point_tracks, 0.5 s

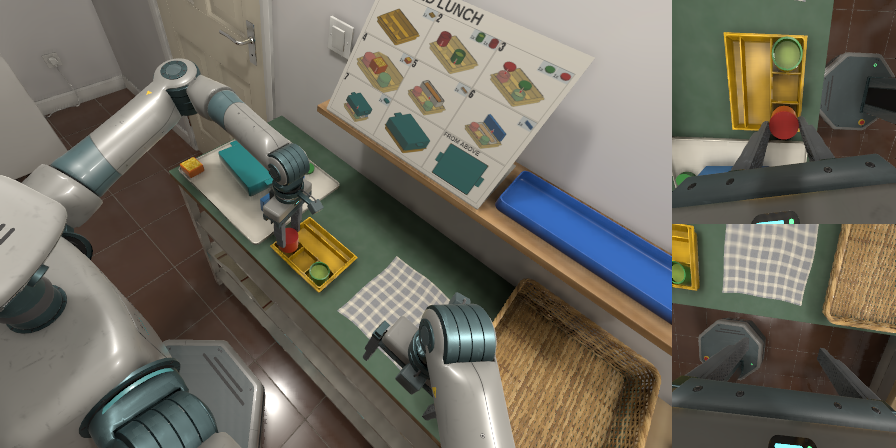R 113 285 601, -12 59 80, 72 60 -34, 128. L -128 28 895, -11 59 80, -54 64 -55, 52. Base. Camera 825, 11 -59 -80
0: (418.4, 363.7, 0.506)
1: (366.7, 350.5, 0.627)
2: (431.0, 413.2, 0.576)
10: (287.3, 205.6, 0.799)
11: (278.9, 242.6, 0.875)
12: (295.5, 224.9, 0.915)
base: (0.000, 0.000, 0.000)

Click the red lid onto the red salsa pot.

0: (418.2, 363.8, 0.506)
1: (366.6, 350.6, 0.627)
2: (430.9, 413.4, 0.576)
10: (287.5, 209.1, 0.809)
11: (280.3, 244.1, 0.888)
12: (294.4, 228.9, 0.922)
